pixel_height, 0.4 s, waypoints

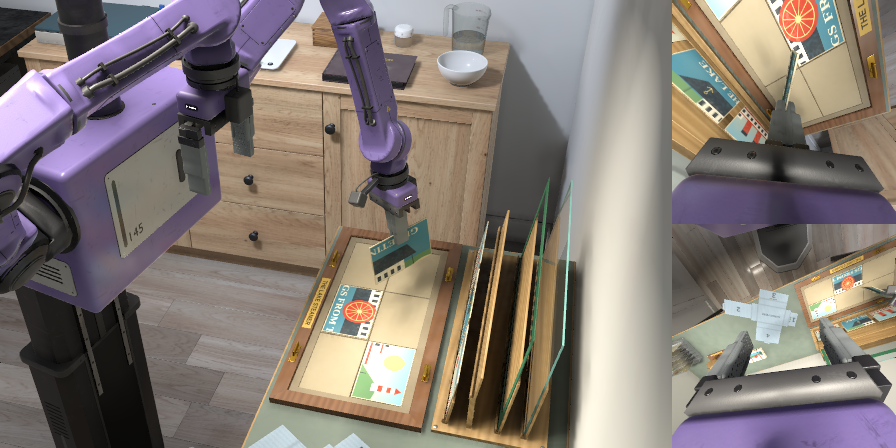R -155 564 902, 0 100 0, 45 0 89, 94. L 113 934 1230, 15 99 -5, -54 13 83, 1. Base. Camera 1068, -1 59 81, 100 1 0

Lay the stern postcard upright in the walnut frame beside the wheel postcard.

R221163504 L387227107486427499499 B500500500
